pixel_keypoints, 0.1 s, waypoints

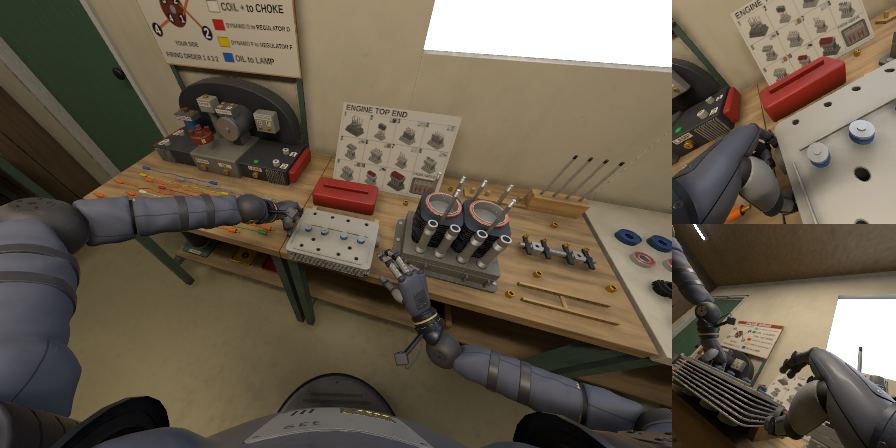R 125 115 592, -48 -42 77, -8 -85 -52, 64, tips 15 7 124, 24 86 125, 6 86 125, -10 40 66, -21 39 59. L -127 10 744, 21 64 74, -28 76 -58, 43, tips 15 -7 124, 15 -87 126, 6 -43 74, -10 -40 66, -21 -39 60. Base. Head 2 49. Camera 608, 0 -65 -76

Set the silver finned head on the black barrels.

R580611533545578517545548516t500500500i500499500m500500500r500500500l500500500 L447464501458512505465494497t500500500i500500500m500500500r500500500l500500500 B500500500
